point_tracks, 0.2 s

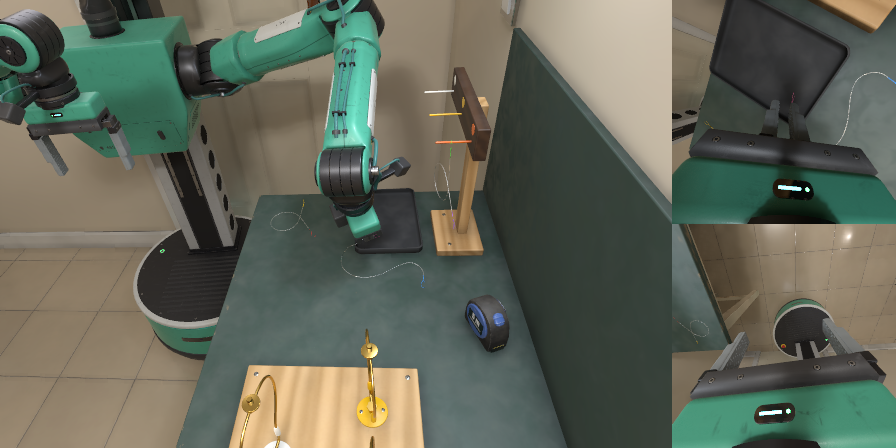R -425 -105 730, 8 75 66, -100 8 2, 110. L 58 12 801, 21 43 88, 30 83 -47, 15. Camera 575, -8 -75 -66
0: (58.3, 99.0, 0.651)
1: (129.9, 160.3, 0.728)
2: (57.1, 166.7, 0.731)
10: (354.1, 199.6, 0.695)
11: (367.9, 236.9, 0.792)
12: (361.9, 221.6, 0.809)

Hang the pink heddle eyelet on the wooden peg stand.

0: (58.2, 99.1, 0.651)
1: (129.9, 160.4, 0.728)
2: (57.0, 166.9, 0.731)
10: (353.8, 198.7, 0.689)
11: (367.8, 236.4, 0.786)
12: (361.7, 221.1, 0.803)
